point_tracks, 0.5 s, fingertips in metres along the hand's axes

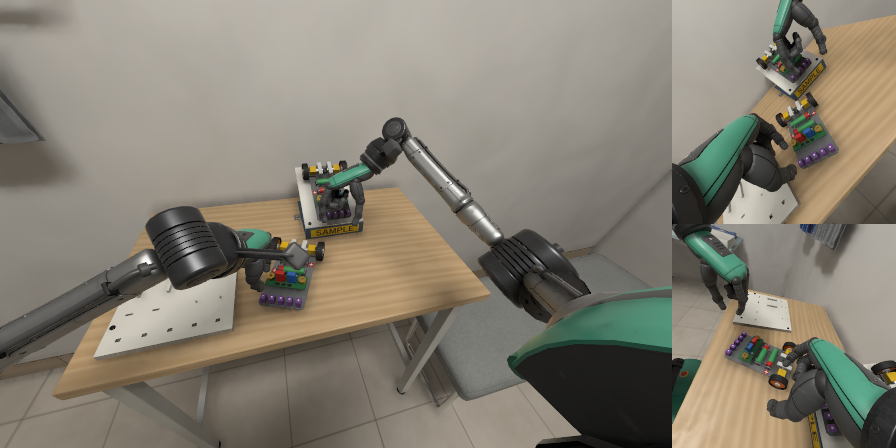R 8 -11 562, -9 94 34, -99 -11 6, 37, tips 15 11 124, 15 82 125, 6 43 75, -10 40 66, -21 39 59. L -135 97 443, -5 74 68, -4 67 -74, 14, tips 15 -27 124, 16 -68 125, 7 -43 72, -10 -40 63, -21 -39 57. Base. Head -24 34. Camera 1345, 4 -78 -63
0: (343.5, 166.3, 0.522)
1: (350.5, 219.5, 0.561)
2: (326.6, 216.8, 0.564)
3 thumb: (0.015, 0.011, 0.124)
4 index: (0.015, 0.082, 0.125)
5 middle: (0.006, 0.043, 0.075)
6 ring: (-0.010, 0.040, 0.066)
7 little: (-0.021, 0.039, 0.059)
10: (249.6, 228.5, 0.362)
11: (259.4, 283.0, 0.430)
12: (264.4, 267.6, 0.456)
13 thumb: (0.015, -0.027, 0.124)
14 index: (0.016, -0.068, 0.125)
15 middle: (0.007, -0.043, 0.072)
16 ring: (-0.010, -0.040, 0.063)
17 little: (-0.021, -0.039, 0.057)
base: (0.000, 0.000, 0.000)
head: (-0.419, 0.602)

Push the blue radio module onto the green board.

0: (346.6, 165.2, 0.519)
1: (353.6, 218.8, 0.557)
2: (329.6, 216.2, 0.561)
6 ring: (-0.010, 0.041, 0.066)
10: (228.9, 232.1, 0.327)
11: (241.8, 294.2, 0.391)
12: (250.2, 271.6, 0.424)
13 thumb: (0.015, -0.019, 0.124)
14 index: (0.015, -0.074, 0.126)
15 middle: (0.006, -0.043, 0.073)
16 ring: (-0.010, -0.040, 0.066)
17 little: (-0.021, -0.038, 0.059)
head: (-0.417, 0.601)
